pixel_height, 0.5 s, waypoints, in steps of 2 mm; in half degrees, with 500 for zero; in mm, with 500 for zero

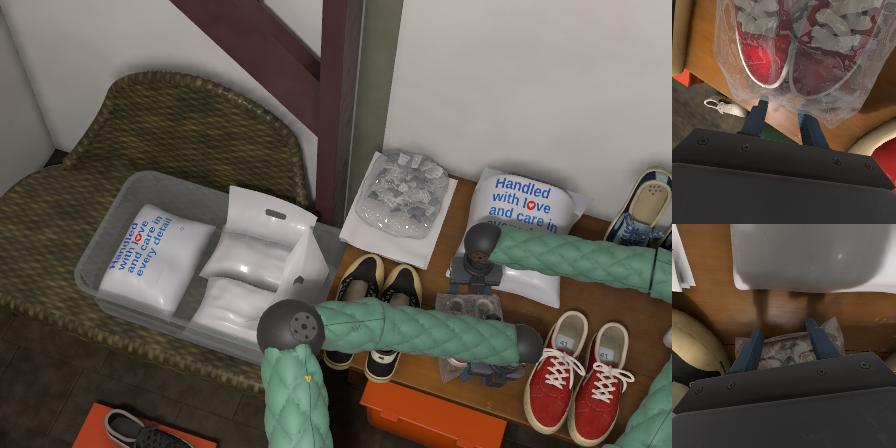R 378 1763 922, 0 100 -6, 100 0 -2, 59. L 377 1764 716, -26 96 7, 97 26 -2, 42. Camera 2272, 3 85 53, 100 -4 0

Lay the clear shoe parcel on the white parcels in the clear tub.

R471284280499500500501 L478367279501500500499
